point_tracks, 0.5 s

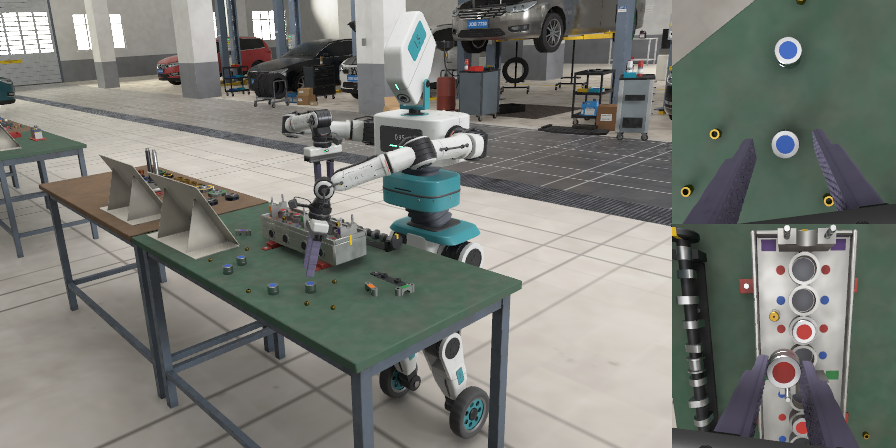R -38 -113 2106, 5 95 31, -85 20 -48, 33. L -85 138 1835, -19 95 26, -17 -29 94, 60. Base. Camera 763, -5 -95 -30
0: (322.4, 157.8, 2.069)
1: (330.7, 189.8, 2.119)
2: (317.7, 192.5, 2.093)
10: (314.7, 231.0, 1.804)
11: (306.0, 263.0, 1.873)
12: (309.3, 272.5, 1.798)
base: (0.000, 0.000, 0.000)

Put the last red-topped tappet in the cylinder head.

0: (336.6, 170.1, 1.983)
1: (343.3, 203.4, 2.032)
2: (333.3, 206.0, 2.006)
10: (314.8, 230.9, 1.804)
11: (306.0, 262.9, 1.873)
12: (309.3, 272.4, 1.797)
